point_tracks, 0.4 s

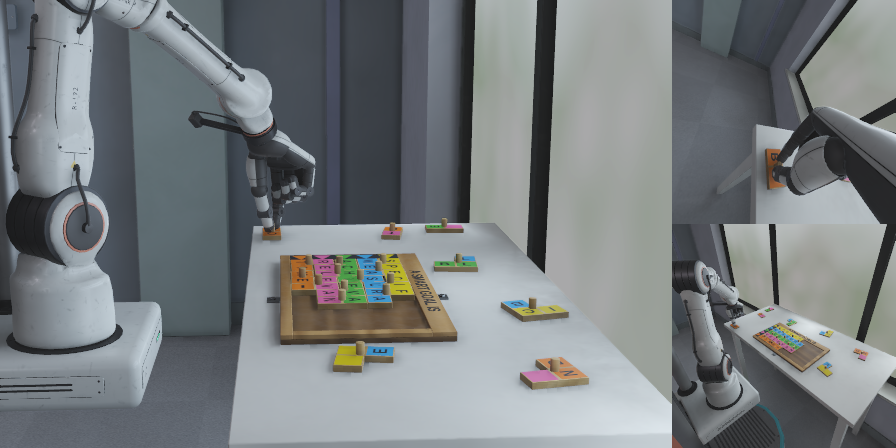R -123 -8 1953, 0 98 22, 44 -20 87, 0, tips 21 52 176, 23 80 178, 9 62 103, -14 57 92, -30 56 83. Base. Camera 448, 0 -98 -22
0: (270.9, 158.0, 1.926)
1: (269.1, 220.1, 1.944)
2: (274.2, 218.1, 1.961)
3: (0.021, 0.052, 0.176)
4: (0.023, 0.080, 0.178)
5: (0.009, 0.062, 0.103)
6: (-0.014, 0.057, 0.092)
7: (-0.030, 0.056, 0.083)
base: (0.000, 0.000, 0.000)

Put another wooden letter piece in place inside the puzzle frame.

0: (270.8, 143.7, 1.918)
1: (268.9, 206.2, 1.935)
2: (274.0, 204.3, 1.953)
3: (0.021, 0.060, 0.174)
4: (0.024, 0.073, 0.176)
5: (0.009, 0.061, 0.097)
6: (-0.014, 0.057, 0.085)
7: (-0.029, 0.057, 0.078)
